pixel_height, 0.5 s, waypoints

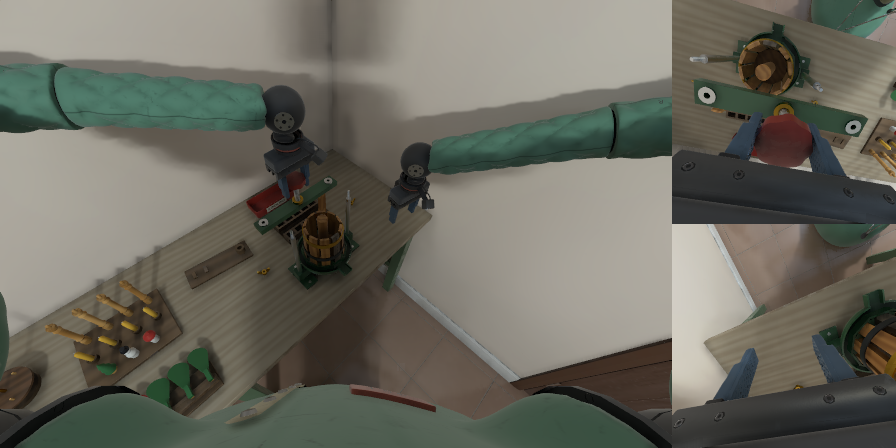R 205 640 530, 0 100 0, -84 0 -55, 68. L -104 486 493, 0 100 0, -73 0 -69, 53. Base. Head 0 52. Camera 862, 0 79 61, 100 0 0

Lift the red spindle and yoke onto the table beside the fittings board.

R401213223500500500500 L236191376500500500487 B500500500 E500499
